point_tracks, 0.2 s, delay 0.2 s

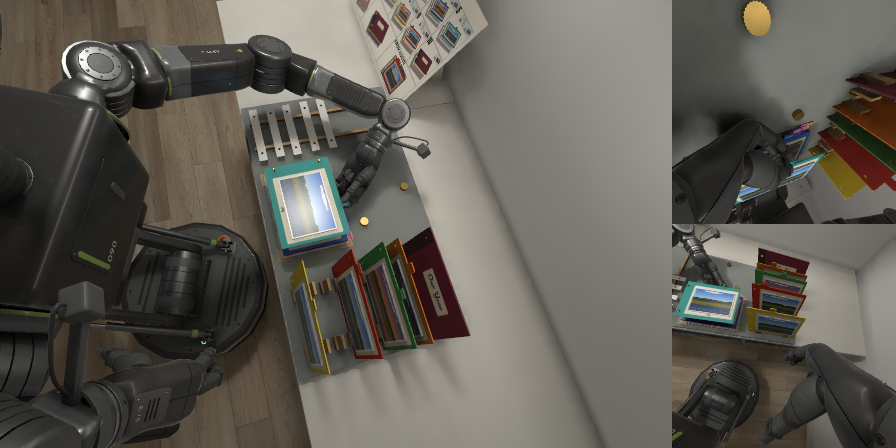R -221 169 439, -49 3 87, 85 25 46, 96, tips 15 -12 123, 23 106 124, 6 106 125, -10 40 66, -22 39 60. L 22 -54 785, -55 69 -47, 16 -47 -87, 0, tips 14 -41 124, 24 -53 125, 6 -53 125, -10 -43 56, -22 -41 51. Base. Camera 1592, 9 -32 -94
0: (166.8, 394.1, 0.334)
1: (108.6, 352.3, 0.412)
2: (207.7, 358.8, 0.466)
3: (0.015, -0.012, 0.123)
4: (0.023, 0.106, 0.124)
5: (0.006, 0.106, 0.125)
6: (-0.010, 0.040, 0.066)
7: (-0.022, 0.039, 0.060)
10: (370.6, 166.6, 0.842)
11: (345.3, 196.8, 0.777)
12: (343.7, 201.4, 0.794)
13: (0.014, -0.041, 0.124)
14: (0.024, -0.053, 0.125)
15: (0.006, -0.053, 0.125)
16: (-0.010, -0.043, 0.056)
17: (-0.022, -0.041, 0.051)
base: (0.000, 0.000, 0.000)

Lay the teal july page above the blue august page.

0: (166.8, 394.0, 0.334)
1: (108.7, 352.2, 0.412)
2: (207.8, 358.7, 0.466)
5: (0.005, 0.106, 0.125)
6: (-0.010, 0.040, 0.067)
7: (-0.021, 0.038, 0.060)
10: (370.1, 167.9, 0.845)
11: (345.1, 194.3, 0.771)
12: (343.7, 200.0, 0.787)
13: (0.016, -0.057, 0.118)
14: (0.022, -0.047, 0.123)
15: (0.005, -0.044, 0.120)
17: (-0.021, -0.041, 0.051)
